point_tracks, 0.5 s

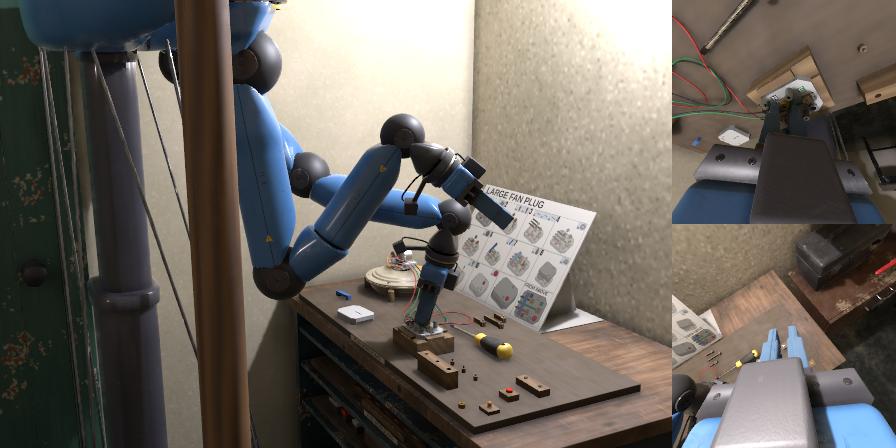R 285 -11 1304, 78 61 13, -1 23 -97, 14. L 184 192 1598, -23 92 31, -35 22 -91, 15. Base. Camera 638, -2 -97 -23
0: (448.0, 173.4, 1.288)
1: (499.1, 214.7, 1.320)
2: (503.1, 219.1, 1.287)
10: (438.0, 262.6, 1.560)
11: (420.6, 317.1, 1.582)
12: (424.7, 311.6, 1.613)
base: (0.000, 0.000, 0.000)

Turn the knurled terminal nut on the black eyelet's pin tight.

0: (447.6, 173.1, 1.288)
1: (498.7, 214.4, 1.320)
2: (502.7, 218.7, 1.287)
10: (437.2, 260.0, 1.577)
11: (425.6, 316.7, 1.581)
12: (420.3, 312.5, 1.606)
